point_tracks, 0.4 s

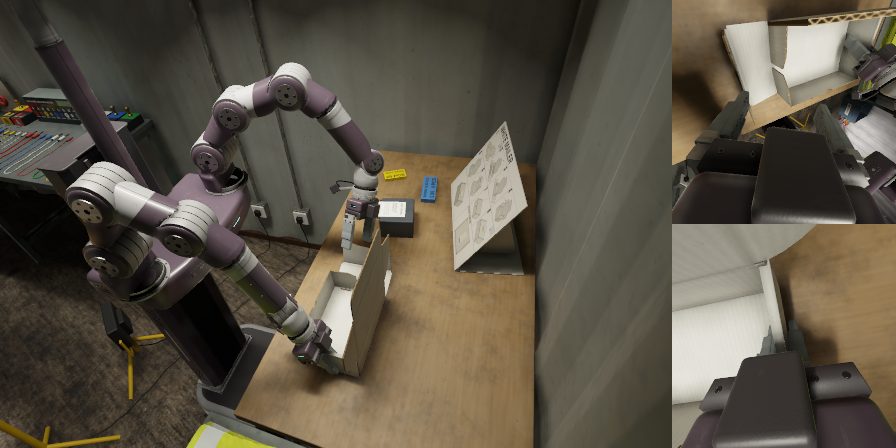R -5 352 959, 54 73 42, -36 65 -67, 15. L 60 47 1078, -13 95 29, -59 16 -79, 94. Base. Camera 928, -13 -73 -67
0: (305.8, 334.6, 0.909)
1: (335.5, 357.7, 0.971)
2: (330.4, 370.1, 0.948)
10: (362.6, 198.3, 1.044)
11: (344.7, 243.7, 1.033)
12: (366.8, 235.7, 1.124)
base: (0.000, 0.000, 0.000)

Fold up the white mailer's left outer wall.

0: (305.6, 335.5, 0.915)
1: (335.5, 359.0, 0.975)
2: (330.8, 370.5, 0.953)
10: (364.8, 196.7, 1.070)
11: (354.0, 242.3, 1.041)
12: (365.9, 234.9, 1.146)
